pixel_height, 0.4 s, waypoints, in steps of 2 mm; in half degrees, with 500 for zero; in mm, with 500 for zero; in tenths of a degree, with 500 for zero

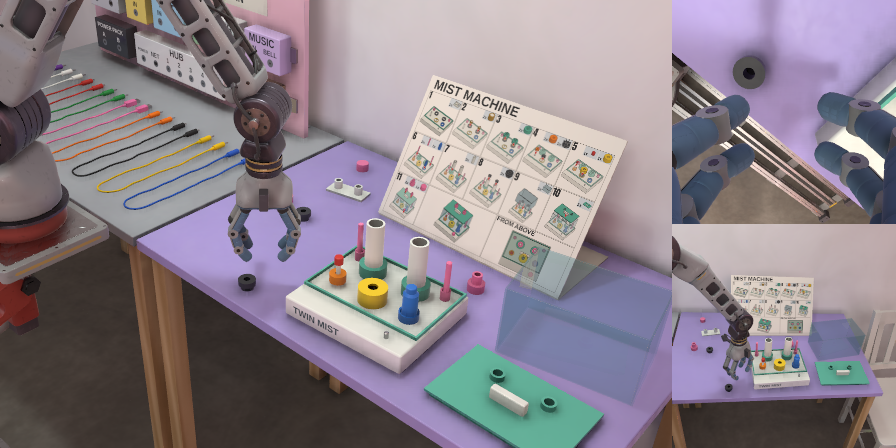R -102 772 1160, -1 100 1, 100 1 5, 43, tips 18 -29 147, 18 29 147, -18 29 147, -18 -29 147. Base. Camera 1634, 1 53 85, 100 -3 0

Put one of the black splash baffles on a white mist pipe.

R248270405499499500499t500499499i500500500m500500500r500500500 B500501500
